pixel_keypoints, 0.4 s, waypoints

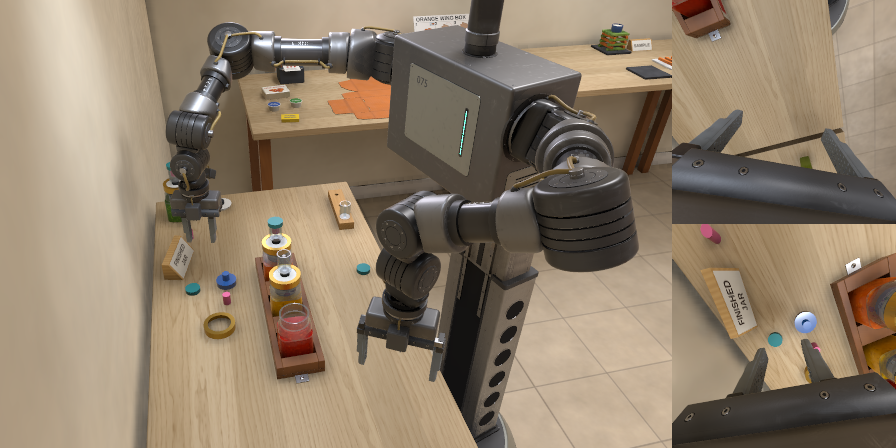R -331 31 1404, -1 83 56, 100 2 0, 47. L 104 236 964, -1 82 57, 96 18 -23, 110. Base. Camera 1832, 1 -82 -57

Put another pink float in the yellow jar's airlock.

R349434596343491592367492592 L566629500 B500500500
